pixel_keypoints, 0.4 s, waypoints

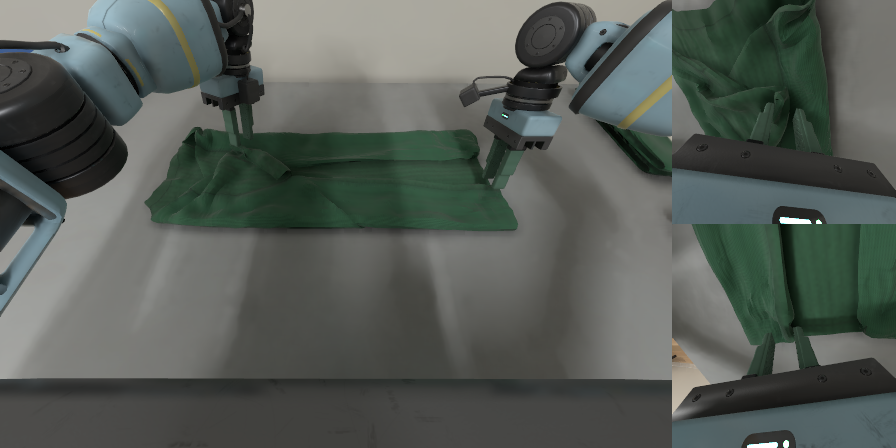R 290 -86 473, 0 79 62, 0 -62 79, 28. L -195 -181 535, -11 72 69, 45 -58 68, 28. Base. Head 0 56. Camera 391, 0 -56 -83

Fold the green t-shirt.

R697295446666417458655396468 L392252459413345476396359481 B500500500 E500500
